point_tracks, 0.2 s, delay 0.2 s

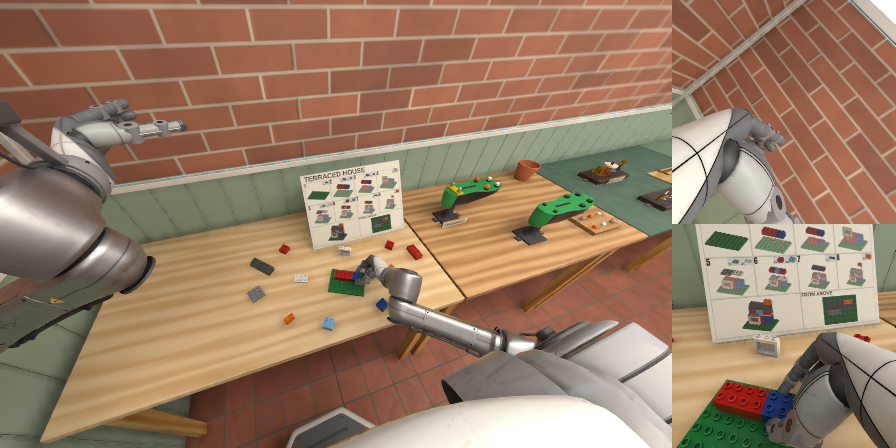R 80 185 810, -56 52 65, 18 -69 70, 19, tips 14 24 134, 17 70 136, 7 49 67, -11 47 60. L -300 -172 357, 41 -65 64, 91 29 -29, 104, tips 9 10 133, 25 -112 135, 6 -113 135, -11 -113 131. Camera 723, 0 -72 -69
0: (380.0, 260.6, 0.732)
1: (356.5, 278.7, 0.796)
2: (357.6, 269.6, 0.824)
3: (0.014, 0.024, 0.134)
4: (0.017, 0.070, 0.136)
5: (0.007, 0.049, 0.067)
6: (-0.011, 0.047, 0.060)
10: (55.0, 147.4, 0.280)
11: (173.8, 121.2, 0.339)
12: (121.8, 109.2, 0.375)
13: (0.009, 0.010, 0.133)
14: (0.025, -0.112, 0.135)
15: (0.006, -0.113, 0.135)
16: (-0.011, -0.113, 0.131)

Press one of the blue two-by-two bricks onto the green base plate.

0: (386.4, 252.6, 0.708)
1: (361.0, 272.1, 0.771)
2: (363.3, 260.6, 0.806)
3: (0.013, 0.017, 0.134)
4: (0.017, 0.082, 0.135)
5: (0.007, 0.048, 0.073)
6: (-0.011, 0.044, 0.066)
10: (54.7, 147.5, 0.279)
11: (173.7, 121.2, 0.338)
12: (121.6, 109.2, 0.374)
